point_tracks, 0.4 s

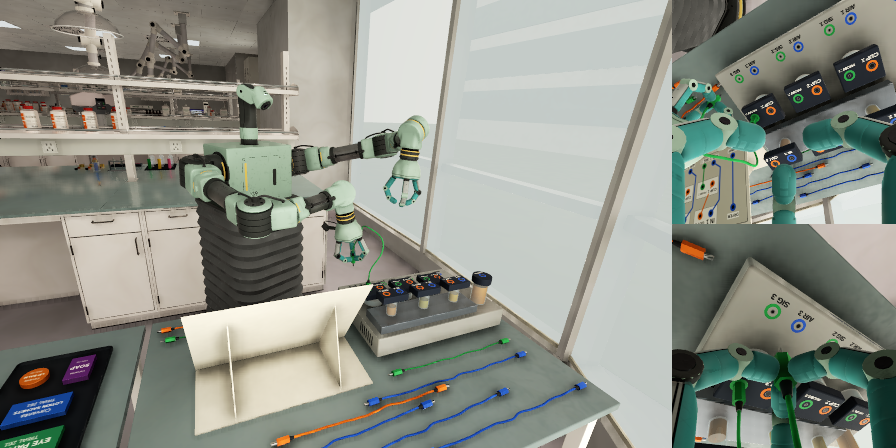R 59 121 1102, 18 89 43, 87 -34 35, 8, tips 0 -12 132, 11 6 131, -10 5 131. L 213 -63 1081, -12 95 29, 91 -2 42, 30, tips 0 23 133, 20 -12 132, -20 -11 133. Base. Camera 658, 4 -94 -33
0: (346.7, 227.5, 1.051)
1: (348.9, 260.5, 1.097)
2: (356.1, 257.3, 1.107)
3: (0.000, -0.012, 0.132)
4: (0.011, 0.006, 0.131)
5: (-0.010, 0.005, 0.131)
10: (406.0, 167.7, 1.046)
11: (405.7, 204.1, 1.092)
12: (393.1, 204.0, 1.071)
13: (0.000, 0.023, 0.133)
14: (0.020, -0.012, 0.132)
15: (-0.020, -0.011, 0.133)
base: (0.000, 0.000, 0.000)

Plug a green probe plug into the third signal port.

0: (351.1, 244.5, 1.077)
1: (351.0, 276.8, 1.119)
2: (356.1, 275.0, 1.127)
3: (0.000, 0.002, 0.119)
4: (-0.008, -0.005, 0.115)
5: (0.009, -0.003, 0.116)
10: (405.8, 167.8, 1.046)
11: (405.5, 204.1, 1.092)
12: (393.0, 204.1, 1.071)
14: (0.020, -0.012, 0.133)
